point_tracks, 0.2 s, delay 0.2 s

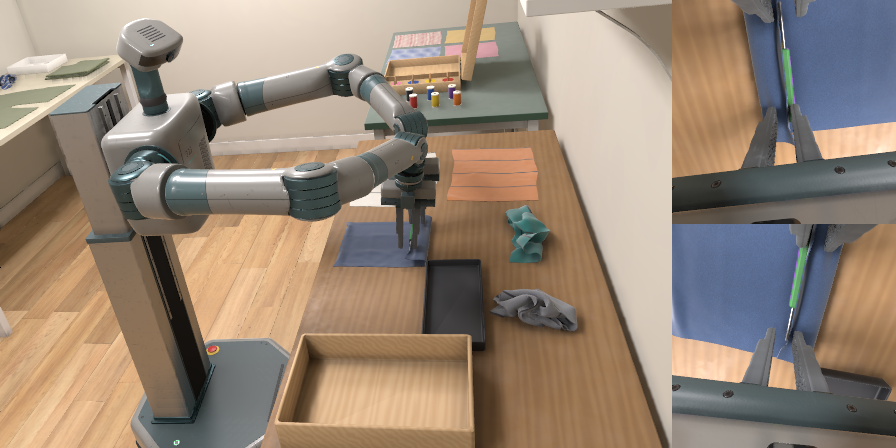R 181 47 1582, 5 85 52, 99 4 -16, 24. L 217 -16 1684, 13 86 50, -98 3 20, 19. Base. Camera 895, -13 -86 -50
0: (407.4, 199.8, 1.520)
1: (398.1, 241.2, 1.586)
2: (415.7, 241.9, 1.579)
10: (413.3, 176.7, 1.624)
11: (408.9, 217.2, 1.688)
12: (423.7, 216.7, 1.680)
base: (0.000, 0.000, 0.000)

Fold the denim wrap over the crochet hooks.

0: (407.6, 200.1, 1.521)
1: (402.4, 241.9, 1.585)
2: (416.4, 242.0, 1.578)
10: (411.6, 176.6, 1.627)
11: (408.5, 216.9, 1.689)
12: (420.7, 216.5, 1.683)
